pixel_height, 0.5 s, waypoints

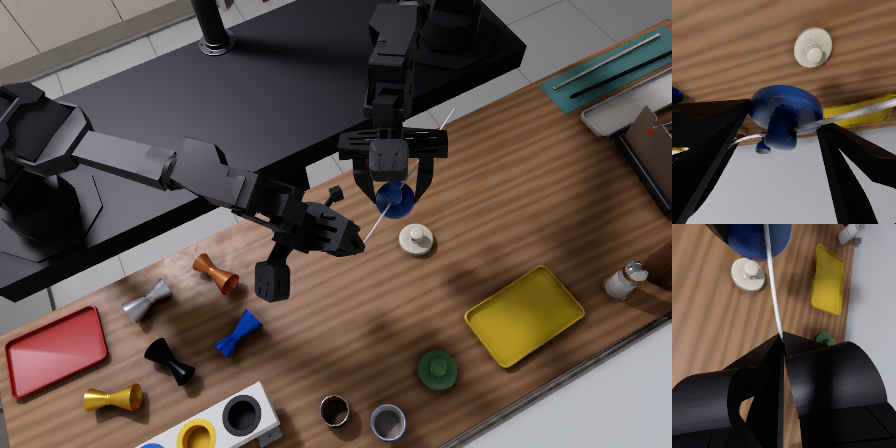R -16 677 314, 63 78 -2, 67 -56 -48, 1. L 42 667 393, 4 92 -40, 99 -7 -8, 59. Camera 826, -6 88 46, 100 7 0

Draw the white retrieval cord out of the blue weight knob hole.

R326288154499500497499 L394196160500500500496
